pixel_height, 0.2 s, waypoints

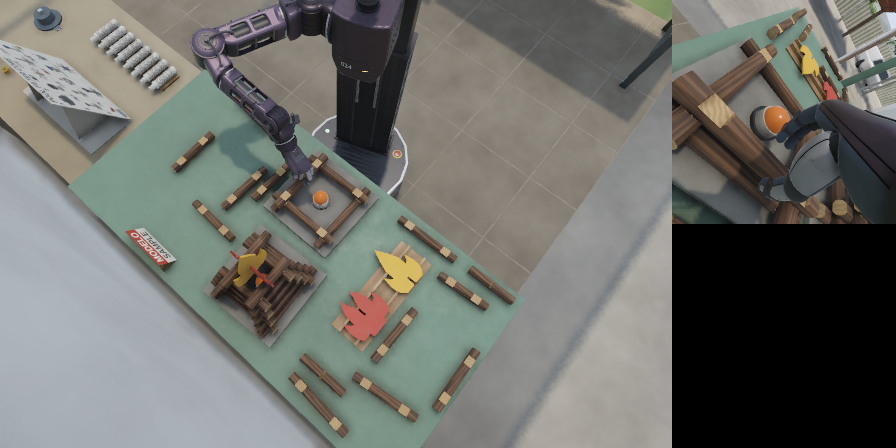R -110 1130 535, -15 98 -16, 75 1 -66, 41, tips 12 12 104, 19 65 105, 6 66 105, -9 34 54, -19 34 48. Base. Camera 1225, 0 95 31, 100 0 0

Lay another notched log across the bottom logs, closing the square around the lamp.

R288164111500519497500t500500500m500501500r500500501l501500501 B500500500
